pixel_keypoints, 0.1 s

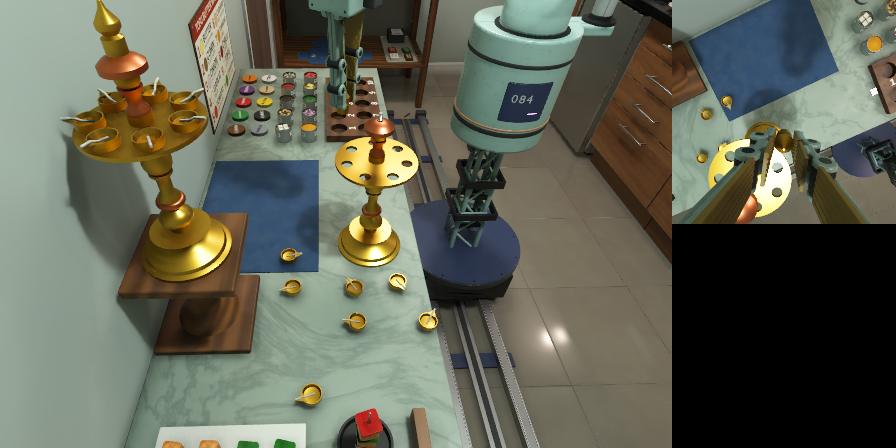R 14 -262 827, -2 71 71, 51 -60 61, 25. Camera 726, 1 -71 -70

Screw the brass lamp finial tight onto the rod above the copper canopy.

R518185441513290454518284438
